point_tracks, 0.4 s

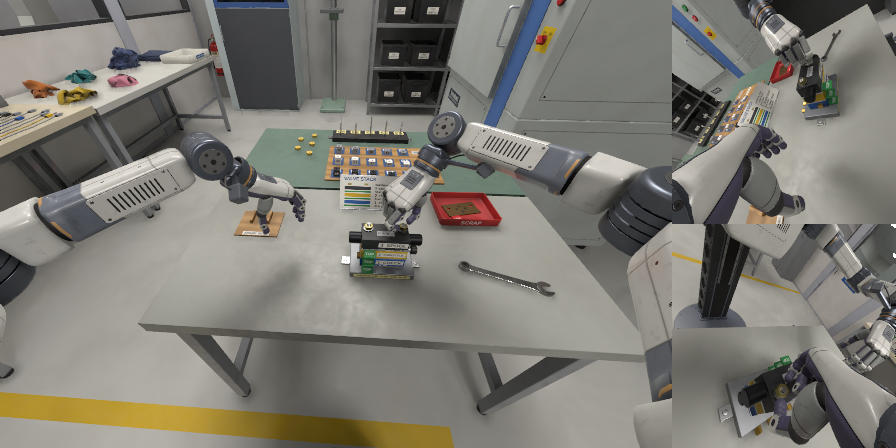R 155 8 591, 0 73 68, -82 39 -42, 15, tips 17 26 106, 17 68 108, 6 43 74, -10 40 66, -22 39 60. L -125 -4 595, 0 73 68, -85 36 -38, 71, tips 15 -4 125, 21 -89 126, 4 -89 126, -12 -90 122, -28 -92 108. Base. Head -2 43. Camera 531, 0 -73 -68
0: (411.2, 184.0, 0.510)
1: (405.7, 223.7, 0.599)
2: (395.3, 229.5, 0.584)
3: (0.017, 0.026, 0.106)
4: (0.017, 0.068, 0.108)
5: (0.006, 0.043, 0.074)
6: (-0.010, 0.040, 0.066)
7: (-0.022, 0.039, 0.060)
10: (273.8, 178.1, 0.513)
11: (264.1, 228.2, 0.578)
12: (299.7, 214.5, 0.613)
13: (0.015, -0.004, 0.125)
14: (0.021, -0.089, 0.126)
15: (0.004, -0.089, 0.126)
16: (-0.012, -0.090, 0.122)
17: (-0.028, -0.092, 0.108)
base: (0.000, 0.000, 0.000)
head: (-0.043, 0.749)

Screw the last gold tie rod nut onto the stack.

0: (410.9, 184.6, 0.508)
1: (399.8, 222.9, 0.600)
2: (401.8, 231.9, 0.578)
3: (0.017, 0.031, 0.106)
4: (0.018, 0.063, 0.108)
7: (-0.021, 0.039, 0.060)
10: (273.6, 178.2, 0.513)
11: (263.9, 228.3, 0.578)
12: (299.6, 214.5, 0.612)
13: (0.015, -0.003, 0.125)
15: (0.004, -0.090, 0.126)
